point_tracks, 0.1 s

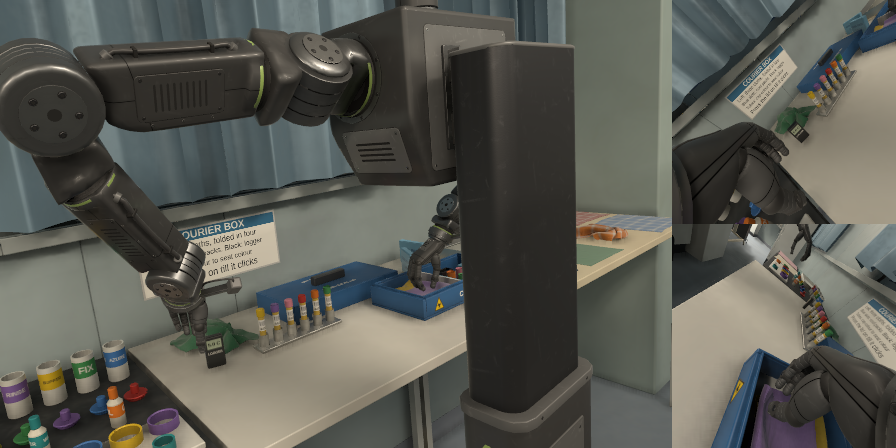R 230 155 1249, 10 98 19, -94 16 -30, 16, tips 13 25 105, 17 54 105, 3 54 105, -11 54 102, -24 56 92. L -233 195 855, 6 93 35, 29 32 -90, 45, tips 12 -10 104, 18 -68 105, 3 -68 105, -11 -69 102, -23 -71 92. Base. Camera 473, -10 -98 -19
0: (423.2, 238.1, 1.227)
1: (432.7, 282.9, 1.255)
2: (420.0, 285.7, 1.244)
3: (0.013, 0.025, 0.105)
4: (0.017, 0.054, 0.105)
5: (0.003, 0.054, 0.105)
6: (-0.011, 0.054, 0.102)
7: (-0.024, 0.056, 0.092)
10: (188.8, 273.6, 0.813)
11: (201.2, 346.3, 0.826)
12: (199.3, 326.4, 0.885)
13: (0.012, -0.010, 0.104)
14: (0.018, -0.068, 0.105)
15: (0.003, -0.068, 0.105)
16: (-0.011, -0.069, 0.102)
17: (-0.023, -0.071, 0.092)
base: (0.000, 0.000, 0.000)

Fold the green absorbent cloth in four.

0: (421.0, 229.8, 1.223)
1: (431.3, 274.8, 1.251)
2: (417.1, 277.6, 1.241)
3: (0.013, 0.023, 0.105)
4: (0.017, 0.055, 0.105)
5: (0.003, 0.056, 0.105)
6: (-0.011, 0.056, 0.102)
7: (-0.023, 0.057, 0.092)
10: (188.8, 273.7, 0.813)
11: (201.1, 346.4, 0.826)
12: (199.2, 326.4, 0.885)
